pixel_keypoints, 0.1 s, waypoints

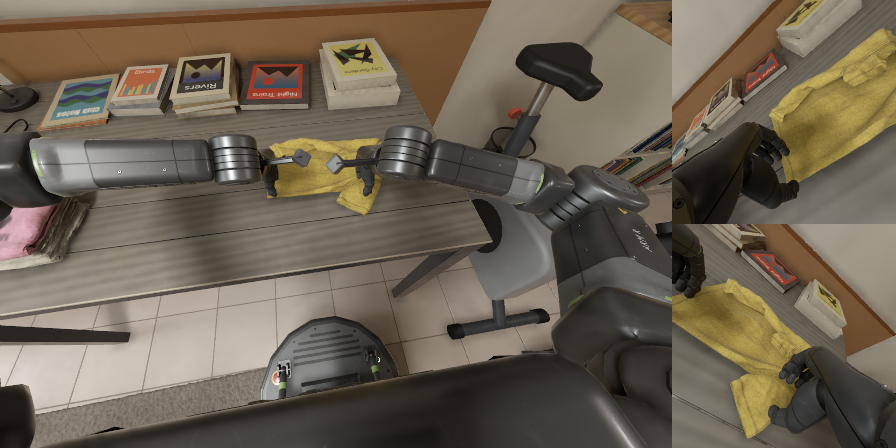R 69 -103 558, -2 47 88, -14 -88 46, 40, tips 15 19 124, 21 74 126, 4 74 125, -13 75 122, -28 77 109. L -160 -101 572, -2 46 89, 15 88 -46, 37, tips 15 -21 124, 21 -73 126, 4 -73 125, -12 -74 122, -27 -76 109. Base. Head -9 52. Camera 1243, 2 -47 -88

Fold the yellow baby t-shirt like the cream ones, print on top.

R533400509529471497523439508t500499500i500500500m500500500r500499500l500500500 L425389511438457506437428512t500499500i500501500m500499500r500500500l500500500 B499500500
